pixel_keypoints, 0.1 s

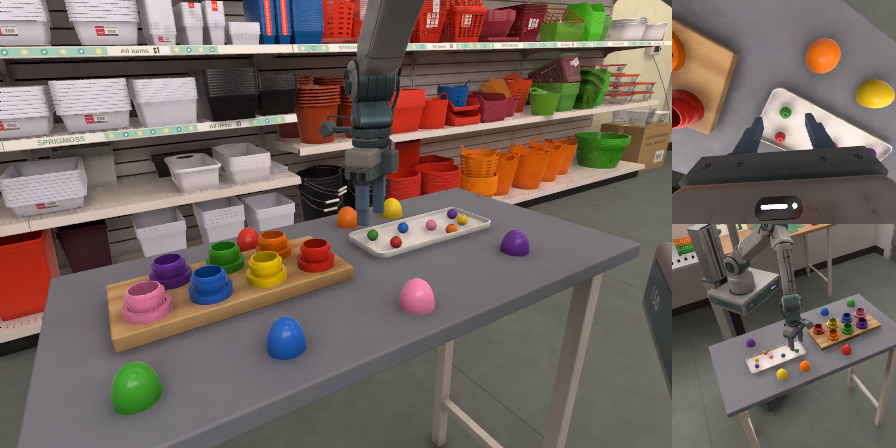R 63 -21 734, 4 93 36, 46 -34 82, 59. Base. Camera 304, -4 -93 -36

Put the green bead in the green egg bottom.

R536384502527494503544473502
